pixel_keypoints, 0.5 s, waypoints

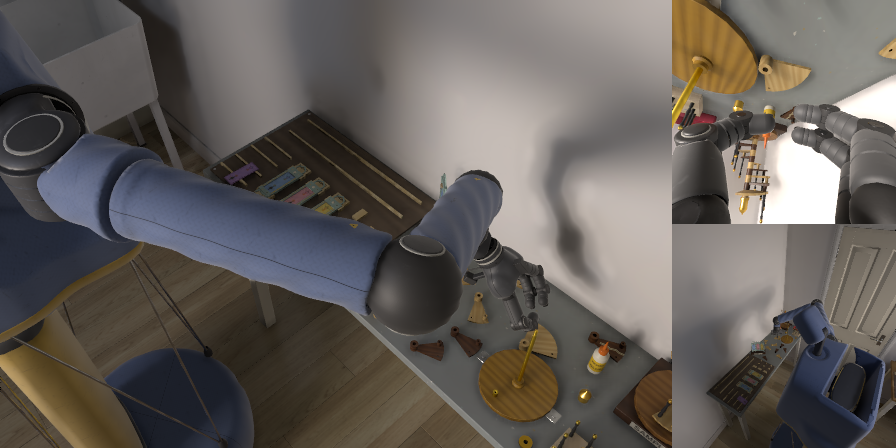R 419 184 1324, 63 66 40, 34 -70 62, 19, tips 0 -22 158, 15 20 160, -15 20 160. Base. Camera 2033, -5 -66 -75

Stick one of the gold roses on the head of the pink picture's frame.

R624568502648612530642594528t500503500i500498500m500497500 B500500500
